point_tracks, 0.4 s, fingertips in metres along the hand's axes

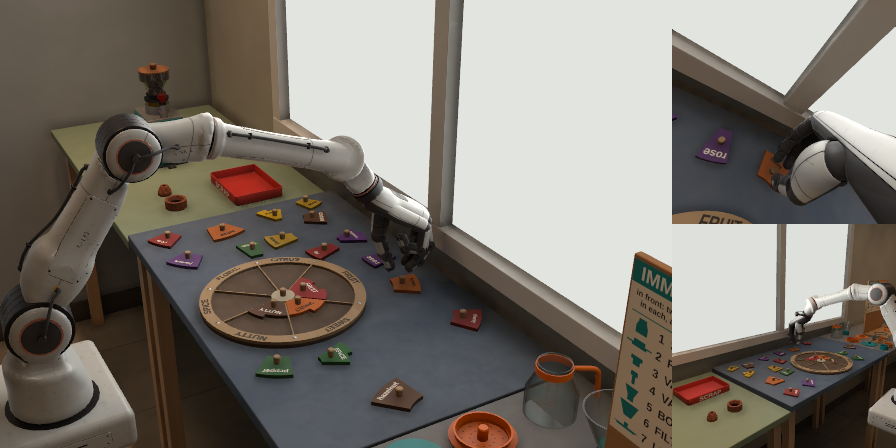R 135 80 1807, 0 90 44, 96 -12 24, 17, tips 21 47 176, 34 86 178, 9 86 178, -14 57 94, -30 55 85. Base. Camera 1696, -1 -90 -43
0: (400.1, 209.5, 1.754)
1: (389.8, 261.6, 1.802)
2: (406.4, 259.3, 1.811)
3 thumb: (0.021, 0.047, 0.176)
4 index: (0.034, 0.086, 0.178)
5 middle: (0.009, 0.086, 0.178)
6 ring: (-0.014, 0.057, 0.094)
7 little: (-0.030, 0.055, 0.085)
base: (0.000, 0.000, 0.000)

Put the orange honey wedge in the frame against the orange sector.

0: (401.2, 212.1, 1.758)
1: (391.6, 264.2, 1.806)
2: (408.2, 261.8, 1.815)
3 thumb: (0.021, 0.046, 0.176)
6 ring: (-0.014, 0.057, 0.093)
